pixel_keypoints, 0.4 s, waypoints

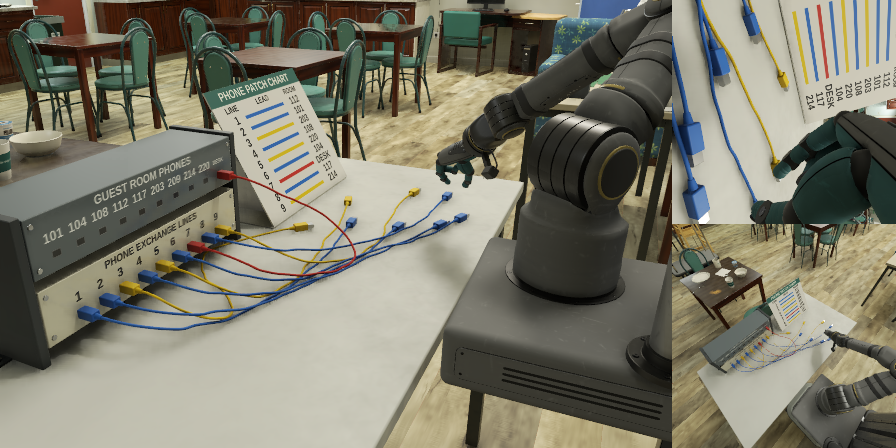R 242 -85 1210, 26 58 77, -87 -20 45, 13, tips 13 21 104, 13 58 105, 5 37 62. Base. Camera 1312, 0 -92 -39

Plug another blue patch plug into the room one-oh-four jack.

R610430545627489539615483538t501500501i500500500m500500500 B500500500
